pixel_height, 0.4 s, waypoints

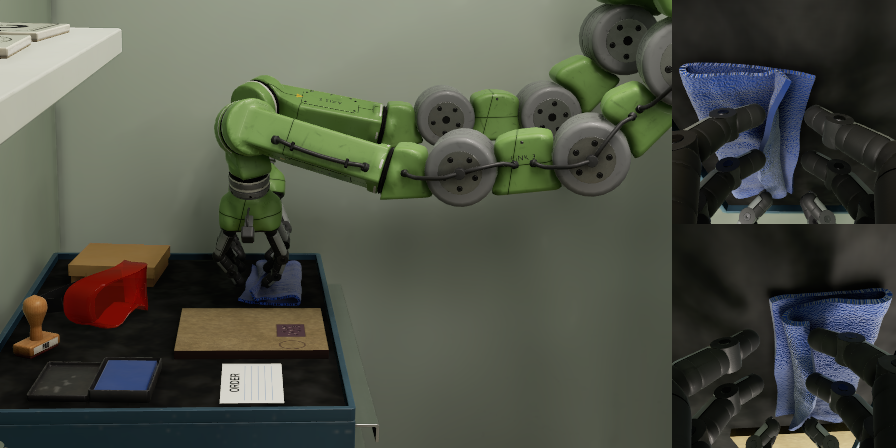R -122 477 1736, 0 94 -34, 100 0 0, 32, tips 19 -24 147, 18 24 146, -18 24 147, -18 -24 147. L -116 475 1622, 2 94 34, -100 2 1, 26, tips 18 21 146, 18 -21 147, -18 -21 146, -18 21 146. Camera 518, 1 24 97, 100 -2 0

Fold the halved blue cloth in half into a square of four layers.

R249241060500500500499t500500500i500500500m500500500r500500500 L248258062500500500499t500500500i500500500m500500500r500500500
